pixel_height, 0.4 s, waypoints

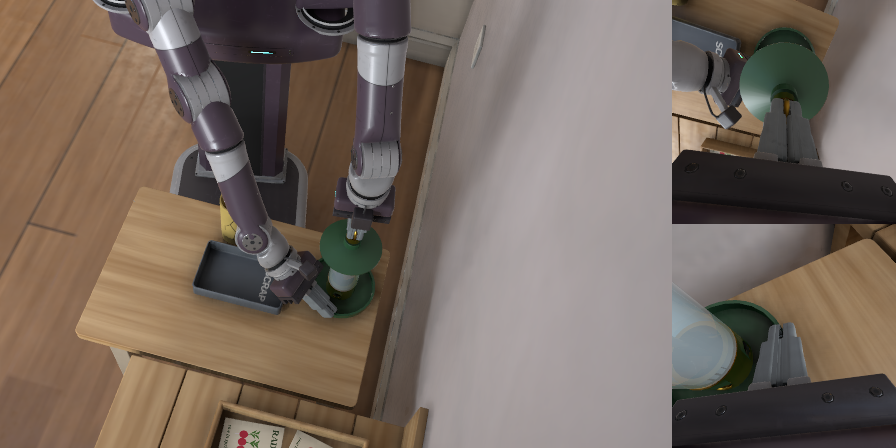R 123 1310 559, 67 63 -39, -50 -1 -87, 2. L 153 1092 620, -1 100 0, 99 1 -10, 5. Base. Camera 1338, 9 86 50, 99 -11 0

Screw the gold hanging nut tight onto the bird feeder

R326309027500500500498 L355229243499610499495 B500500500
